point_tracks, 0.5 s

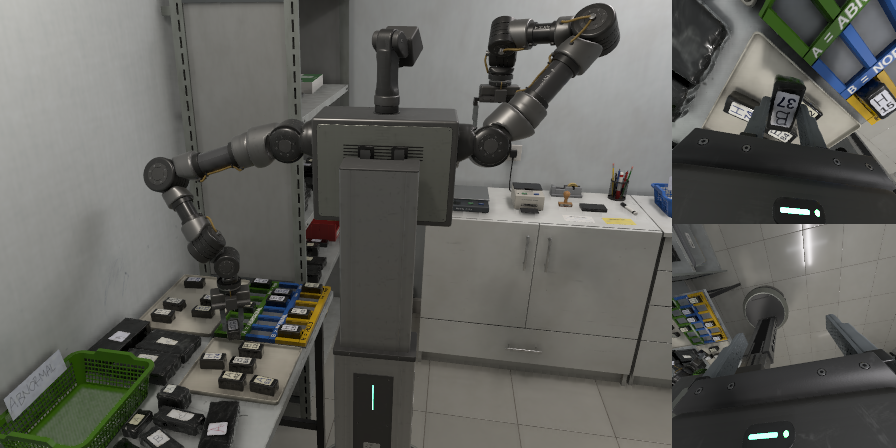R 478 -293 1628, 1 93 37, 99 5 -15, 110. L -307 302 1617, 1 93 37, 97 -10 23, 37. Base. Camera 1729, -1 -93 -37
0: (498.8, 84.3, 1.583)
1: (472.4, 124.7, 1.638)
2: (517.1, 125.8, 1.618)
10: (228.7, 288.7, 1.573)
11: (241.7, 323.0, 1.624)
12: (222.2, 325.7, 1.611)
base: (0.000, 0.000, 0.000)

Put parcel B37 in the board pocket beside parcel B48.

10: (247.8, 274.1, 1.658)
11: (256.0, 311.4, 1.685)
12: (244.9, 305.4, 1.719)
